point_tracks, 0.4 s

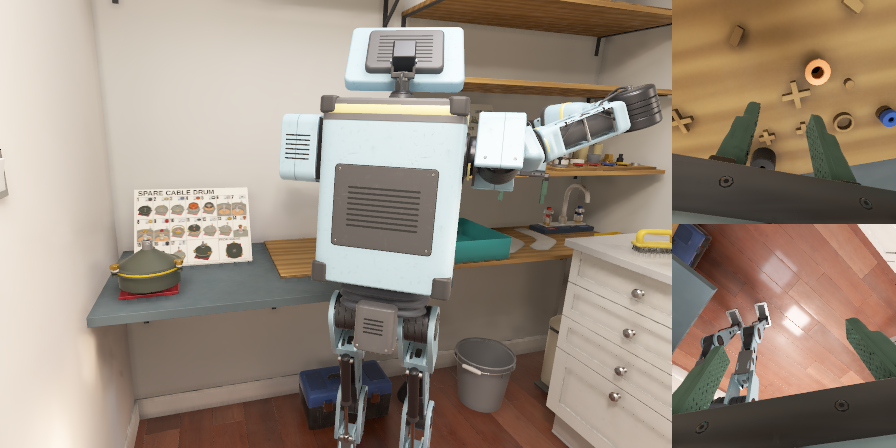R 591 -83 1336, -2 97 25, 95 10 -30, 110. L 128 20 1706, -3 97 24, 98 7 -16, 45. Base. Camera 1359, 3 -97 -25
0: (525.1, 159.4, 1.306)
1: (498.2, 195.5, 1.356)
2: (542.2, 198.9, 1.317)
10: (367.8, 199.0, 1.677)
11: (374.2, 228.5, 1.701)
12: (358.4, 227.3, 1.711)
base: (0.000, 0.000, 0.000)

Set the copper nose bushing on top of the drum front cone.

0: (525.2, 159.4, 1.306)
1: (498.3, 195.5, 1.355)
2: (542.2, 198.9, 1.317)
10: (376.3, 207.2, 1.709)
11: (382.6, 236.0, 1.733)
12: (367.0, 234.8, 1.744)
